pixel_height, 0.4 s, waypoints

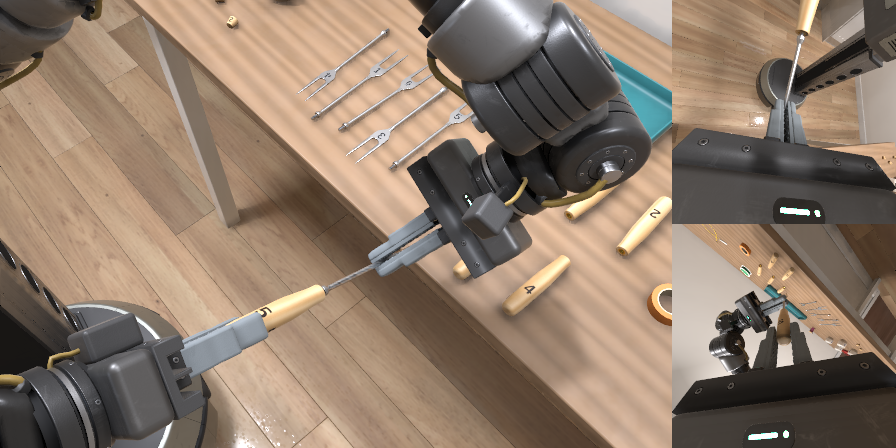R -97 439 188, 65 47 59, -69 70 20, 19. L 20 517 293, -74 66 -15, -48 -36 80, 4. Camera 664, -5 84 54, 100 5 0

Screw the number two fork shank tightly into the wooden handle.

R239330225562545557481 L386255148480486482496
